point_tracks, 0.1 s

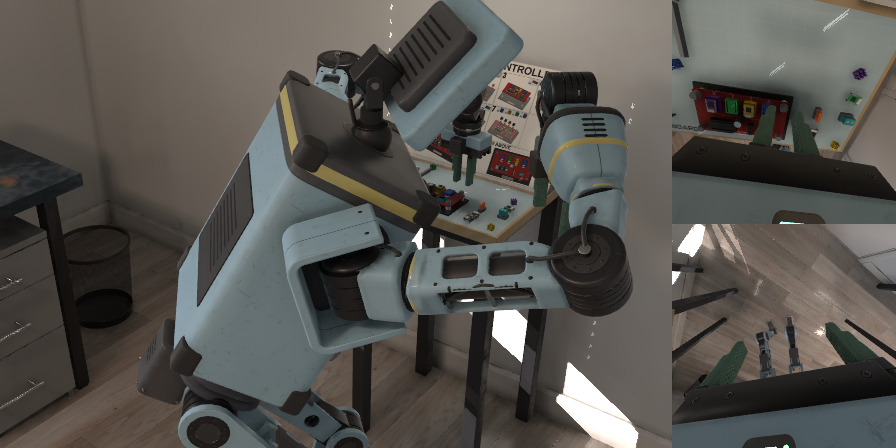R 352 -13 1381, 0 88 48, 12 48 -87, 110. L 302 -109 2011, 0 88 48, 75 32 -58, 24. Base. Camera 1757, 0 -88 -48
0: (560.3, 147.3, 1.323)
1: (537.9, 197.1, 1.437)
2: (565.5, 234.6, 1.324)
10: (465.8, 130.2, 1.954)
11: (470.0, 179.9, 1.999)
12: (454.5, 174.6, 2.024)
base: (0.000, 0.000, 0.000)

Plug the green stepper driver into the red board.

0: (560.5, 147.5, 1.323)
1: (538.0, 197.2, 1.438)
2: (565.6, 234.7, 1.324)
10: (487.6, 138.0, 1.937)
11: (492.7, 188.8, 1.977)
12: (474.0, 181.6, 2.011)
